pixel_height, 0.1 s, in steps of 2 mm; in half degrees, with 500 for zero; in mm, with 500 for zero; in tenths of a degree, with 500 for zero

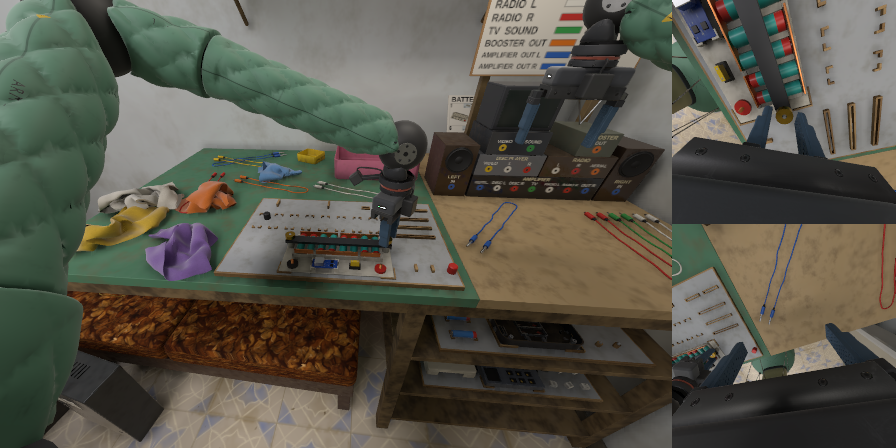R 435 145 500, 0 100 0, 98 0 -21, 110. L 119 351 450, 0 100 0, 58 0 82, 33. Base. Camera 1231, 0 57 82, 100 0 0

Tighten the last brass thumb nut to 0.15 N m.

R554138543 L387236440501495500469 B500500500
